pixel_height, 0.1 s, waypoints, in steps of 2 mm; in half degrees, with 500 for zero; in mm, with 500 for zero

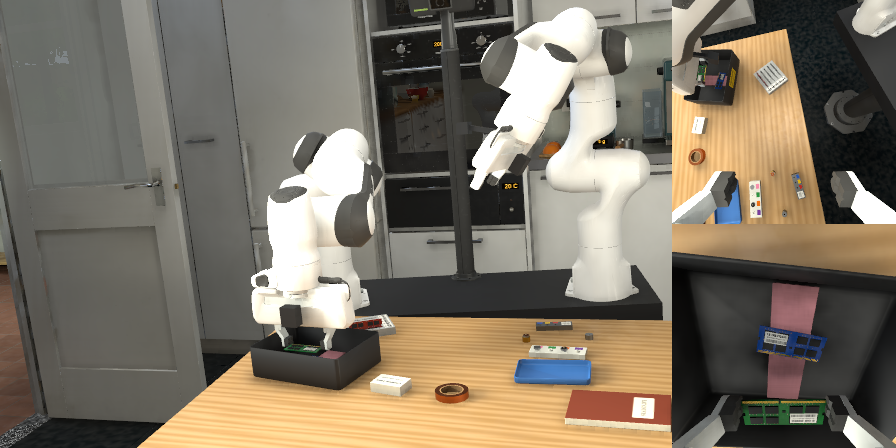R -109 517 1457, 1 100 -1, 88 -1 -47, 69. L 269 277 1610, -52 83 19, 48 10 87, 80. Camera 1440, -2 20 98, 99 10 0

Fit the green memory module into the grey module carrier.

R307317480494490499487 L465180583500501501500
